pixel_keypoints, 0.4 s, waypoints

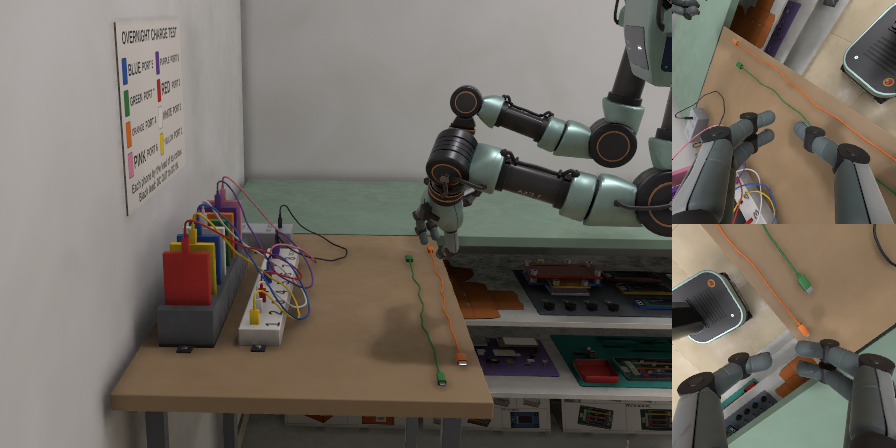R 258 -43 1692, -12 96 25, -79 -24 57, 22, tips 0 -20 129, 12 19 130, -12 19 130. L 179 35 1346, 0 58 81, 45 72 -52, 20, tips 0 19 146, 12 -18 147, -12 -18 147. Base. Camera 1398, 1 -96 -27

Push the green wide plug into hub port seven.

R574443494582521498561518493t500500500i500500500m500500500 L523429515532491521524470518t500501500i500501500m500500500 B500500500
